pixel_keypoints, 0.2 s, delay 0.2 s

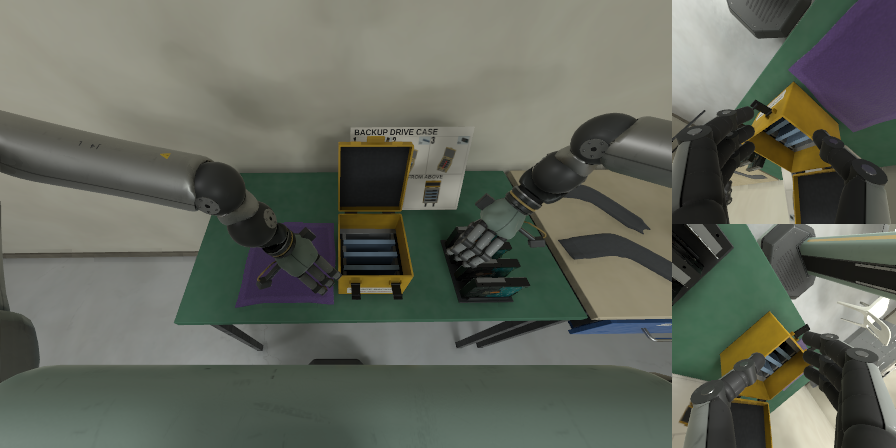R 298 59 582, -47 66 58, -41 42 -81, 43, tips 0 -31 145, 23 29 146, 0 30 147, -23 30 147. L -40 107 581, 41 46 79, -58 -54 61, 67, tips 0 43 145, 23 -42 146, 0 -42 147, -23 -42 146. Base. Head 0 55. Camera 1554, 0 -57 -82

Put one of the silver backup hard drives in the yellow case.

R698520495654545522658574552t500501500i500499501m500499501r500498500 L441544539467553527492568511t500501500i500500500m500500500r500500500 B500500500
